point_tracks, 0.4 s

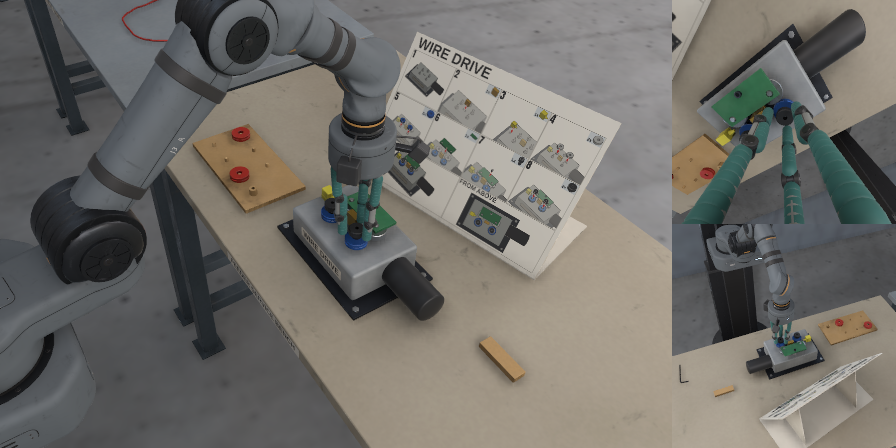R 35 1 1090, -2 72 69, 65 54 -54, 33. Base. Camera 877, 2 -71 -70
0: (359.4, 168.0, 1.007)
1: (345.5, 215.4, 1.104)
2: (366.8, 232.5, 1.076)
base: (0.000, 0.000, 0.000)

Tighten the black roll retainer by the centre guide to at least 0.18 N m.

0: (359.4, 168.4, 1.006)
1: (341.2, 220.2, 1.096)
2: (371.0, 228.4, 1.083)
